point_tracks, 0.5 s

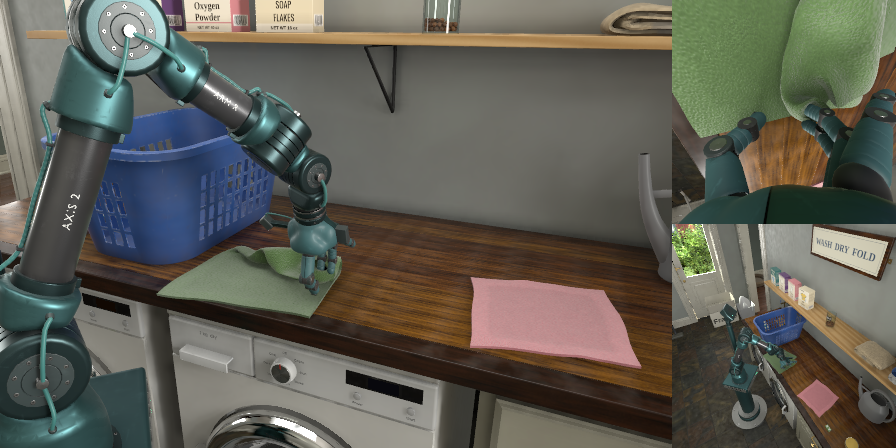R -32 104 1059, 10 80 59, 33 -58 74, 45, tips 0 -32 144, 35 100 132, 12 31 146, -12 31 146, -35 103 129. Camera 1418, 0 -94 -35
0: (311.5, 226.8, 0.989)
1: (312.9, 285.9, 1.035)
2: (324.5, 264.6, 1.083)
3: (0.000, -0.032, 0.144)
4: (0.035, 0.100, 0.132)
5: (0.012, 0.031, 0.146)
6: (-0.012, 0.031, 0.146)
7: (-0.035, 0.103, 0.129)

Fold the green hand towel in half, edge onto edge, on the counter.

0: (307.5, 226.3, 0.973)
1: (304.8, 291.1, 0.998)
2: (316.3, 273.8, 1.053)
3: (0.000, -0.033, 0.144)
4: (0.035, 0.102, 0.130)
5: (0.012, 0.032, 0.146)
